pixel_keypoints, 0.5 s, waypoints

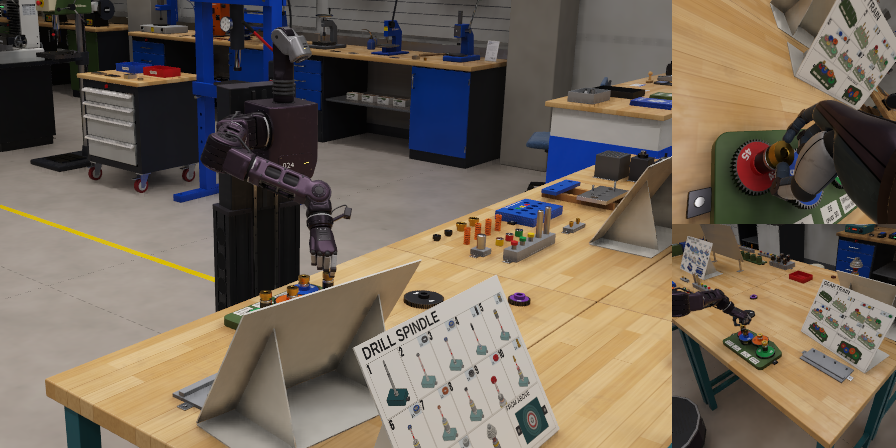R -18 125 2115, -1 96 29, 19 28 -94, 13, tips 9 22 90, 16 57 92, 5 38 53, -9 36 47, -18 34 43. Base. Camera 1671, 2 -96 -29

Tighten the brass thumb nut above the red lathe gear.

R491507500490575497491580503t510519492i503482491m500500500r501499500l500501500 B500500500
